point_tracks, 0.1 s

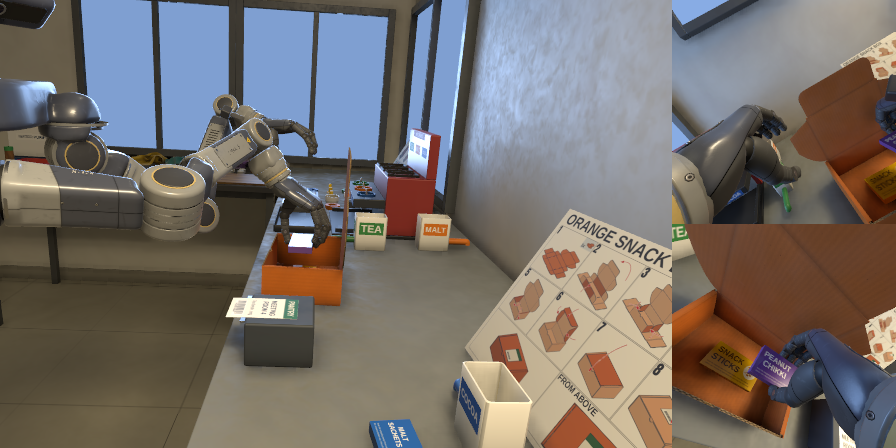R -72 32 1049, -6 97 24, 100 6 3, 45, tips 16 16 125, 21 76 125, 4 76 125, -12 76 122, -27 72 109. L -97 -171 1243, 48 88 -5, -85 47 22, 62, tips 15 -8 125, 21 -86 126, 4 -86 126, -12 -86 121, -27 -88 109. Base. Camera 1204, 6 -97 -25
0: (304.5, 183.0, 1.020)
1: (286.7, 237.0, 1.048)
2: (316.9, 238.8, 1.050)
3: (0.016, 0.016, 0.125)
4: (0.021, 0.076, 0.125)
5: (0.004, 0.076, 0.125)
6: (-0.012, 0.076, 0.122)
7: (-0.027, 0.072, 0.109)
10: (275.1, 115.3, 1.249)
11: (283.8, 164.1, 1.252)
12: (310.6, 147.9, 1.234)
13: (0.015, -0.008, 0.125)
14: (0.021, -0.086, 0.126)
15: (0.004, -0.086, 0.126)
16: (-0.012, -0.086, 0.121)
17: (-0.027, -0.088, 0.109)
base: (0.000, 0.000, 0.000)

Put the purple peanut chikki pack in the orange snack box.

0: (305.9, 186.0, 1.063)
1: (292.6, 238.0, 1.093)
2: (315.1, 239.1, 1.094)
3: (0.016, 0.027, 0.123)
4: (0.021, 0.069, 0.124)
5: (0.004, 0.072, 0.124)
6: (-0.012, 0.074, 0.122)
10: (275.1, 115.3, 1.248)
11: (283.8, 164.0, 1.252)
12: (310.6, 147.8, 1.234)
